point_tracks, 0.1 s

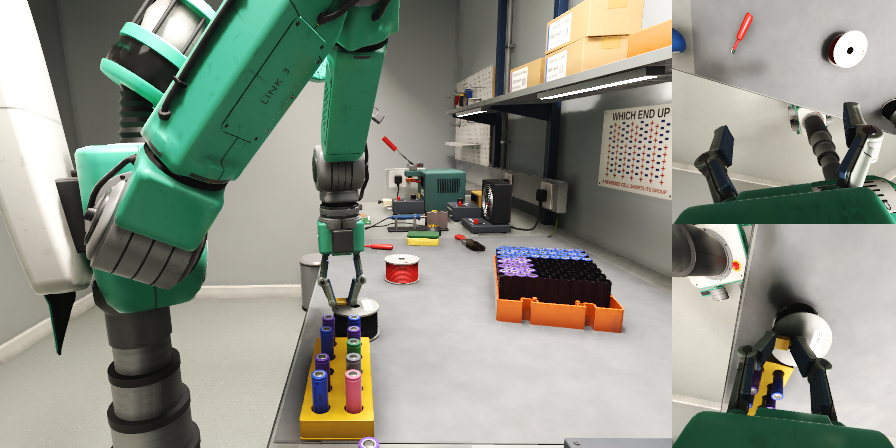R 10 123 706, 3 98 20, 100 -5 8, 20. L 33 -149 1068, 3 98 20, 46 16 -87, 116. Base. Camera 328, -3 -98 -20
0: (339.0, 226.7, 0.682)
1: (329.2, 297.4, 0.705)
2: (353.2, 295.8, 0.708)
10: (347.0, 115.7, 1.044)
11: (362.0, 165.6, 1.009)
12: (335.8, 163.4, 1.128)
base: (0.000, 0.000, 0.000)

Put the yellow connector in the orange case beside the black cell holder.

0: (343.4, 210.3, 0.677)
1: (335.6, 281.9, 0.700)
2: (355.2, 280.8, 0.702)
10: (346.8, 115.5, 1.044)
11: (361.9, 165.5, 1.008)
12: (335.7, 163.2, 1.127)
